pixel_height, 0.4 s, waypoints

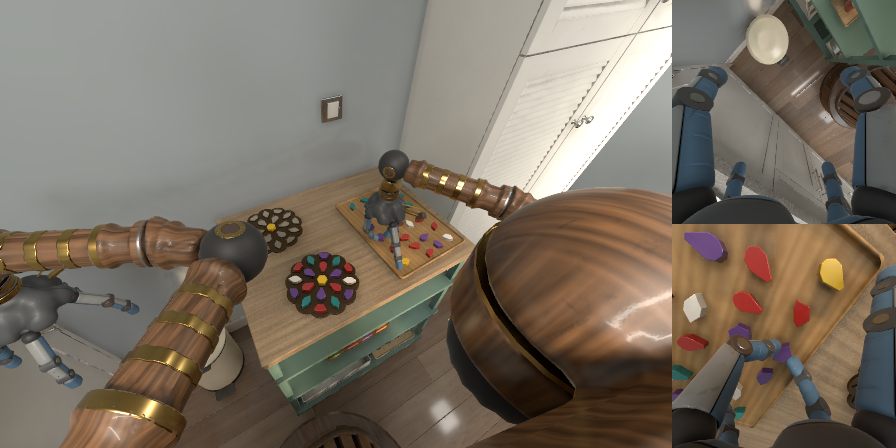R 156 676 594, 0 100 0, -96 0 -27, 18, tips 0 -19 179, 142 0 161, 0 18 179, -142 0 161. L -582 590 226, 0 100 0, 85 0 53, 195, tips 0 110 179, 110 0 179, 0 -110 179, -110 0 179. Base. Head -32 46. Camera 709, 0 72 69, 100 0 0

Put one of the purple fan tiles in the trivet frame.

R373227060500499500485t500502499i498500502m500497498r502500502 L075333120 B500500500
